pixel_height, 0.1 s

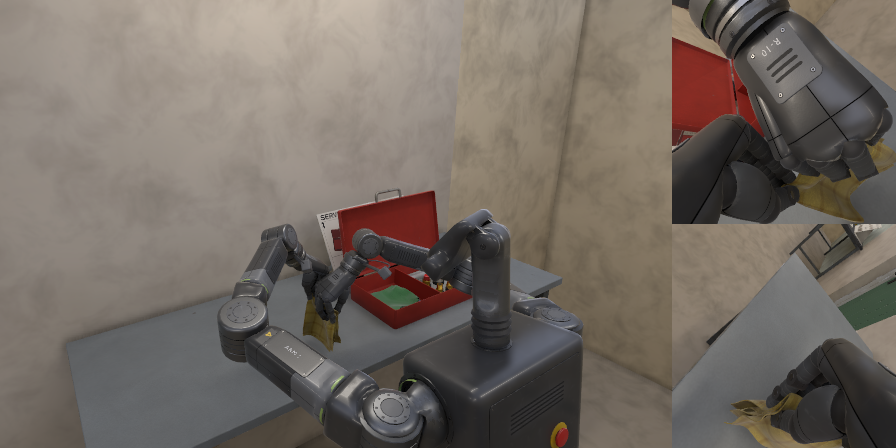R -19 646 1058, -9 98 15, -82 1 -57, 0, tips 11 37 125, 23 48 125, 3 52 127, -12 47 122, -28 49 110. L -69 611 1122, -9 99 14, -82 0 -57, 0, tips 13 -36 125, 17 -51 125, 2 -48 126, -12 -47 122, -28 -49 109. Base. Camera 782, 0 34 94, 100 1 0

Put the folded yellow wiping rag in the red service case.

R332316139488500491500t507528489i497488495m502490495r500500500l500501500 L313296163488500492500t504476491i502514494m502507496r500500500l500500500 B500500500
